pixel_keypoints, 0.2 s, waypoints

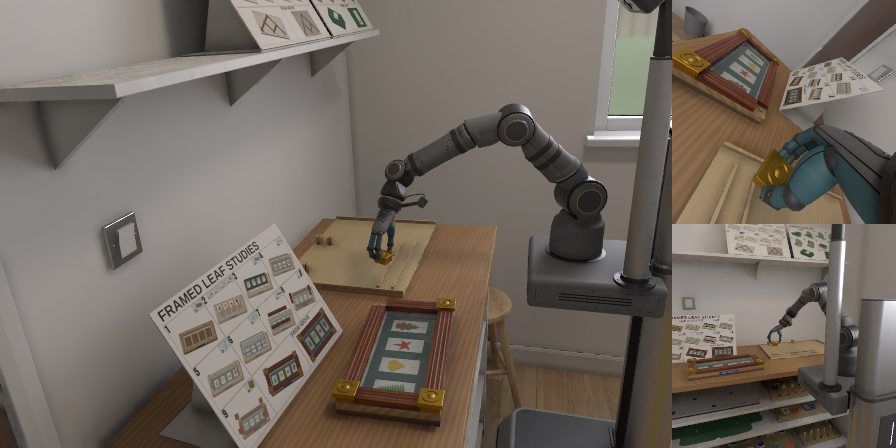R 126 77 1447, 7 93 36, -64 32 -70, 39, tips 13 13 104, 17 64 105, 3 65 105. Base. Camera 702, -7 -93 -36

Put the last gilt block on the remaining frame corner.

R542493454548553454541564457t501521495i500486497m500492498 B500500500
